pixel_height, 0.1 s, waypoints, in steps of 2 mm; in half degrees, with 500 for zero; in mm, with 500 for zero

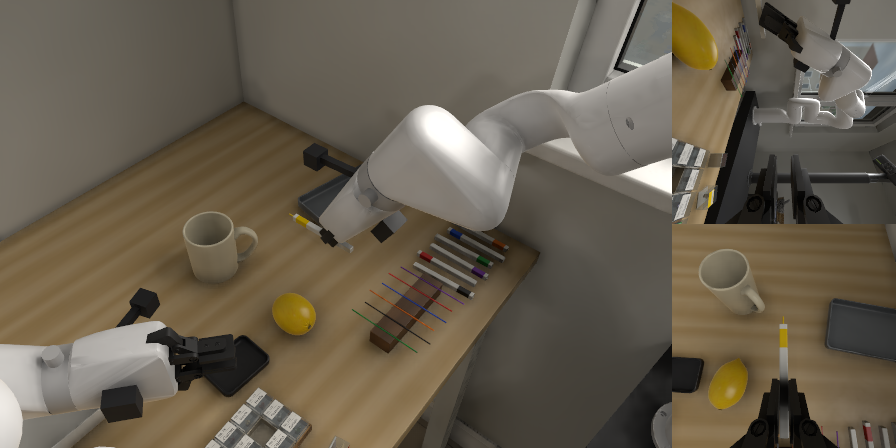R 10 593 587, -38 87 31, 63 0 78, 9. L -135 574 360, 98 0 19, 0 -100 0, 14. Camera 1511, 1 70 71, 100 -2 0

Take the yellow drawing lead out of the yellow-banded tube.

R341230461499473501491 L235343465
